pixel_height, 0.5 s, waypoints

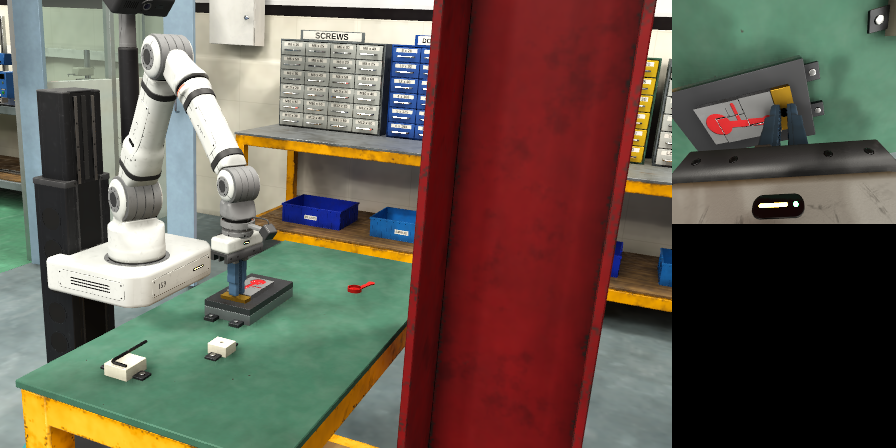R -183 513 1315, -1 100 1, -54 0 -84, 8. Base. Camera 573, 1 27 96, 100 -5 0

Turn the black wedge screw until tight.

R235288060500504500515 B500500500
